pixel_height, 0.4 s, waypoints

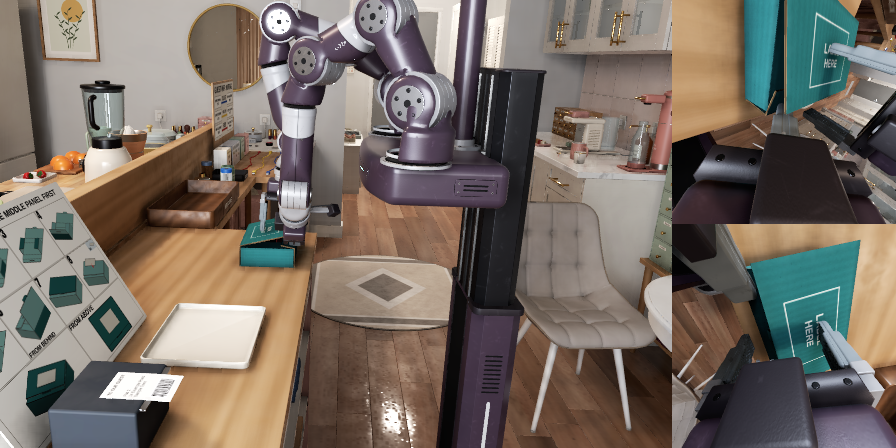R -120 423 1386, -8 100 0, -100 -8 -2, 94. L -84 434 1315, -3 70 71, -1 -71 70, 0. Base. Camera 498, 1 28 96, 100 -4 0

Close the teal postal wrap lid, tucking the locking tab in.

R282227075500500499500 L296242059499500499500 B500499500
